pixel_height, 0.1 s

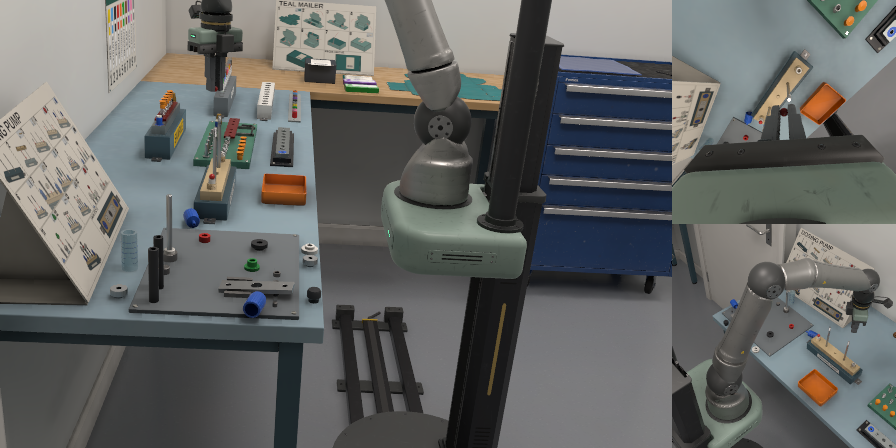R -237 359 1664, 0 100 -1, 72 1 69, 11. Base. Camera 598, 3 37 93, 100 -7 0

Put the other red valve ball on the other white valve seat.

R218094210501502500489 B500500500
